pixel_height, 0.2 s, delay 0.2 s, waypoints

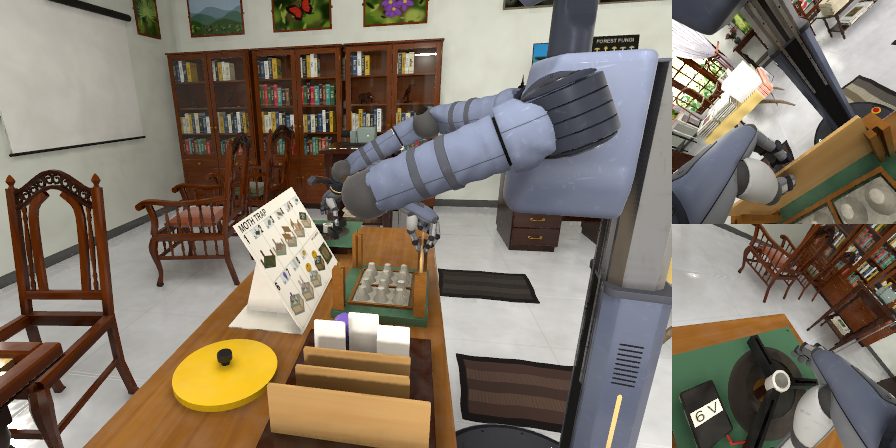R -32 419 1390, 0 100 -1, -32 1 95, 96, tips 15 -32 111, 21 125 111, 4 125 113, -12 126 109, -30 121 88. L 221 374 977, 5 100 4, -97 4 22, 2, tips 15 -38 124, 24 -54 126, 6 -55 125, -10 -43 56, -22 -42 51. Base. Camera 501, -1 30 95, 100 2 0

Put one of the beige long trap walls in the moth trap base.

R329219082500500500500t500500499i500500500m500501501r500500500l501500500 L421257094499501500499t500489496i498508497m500503499r500501500l501500500 B500500500
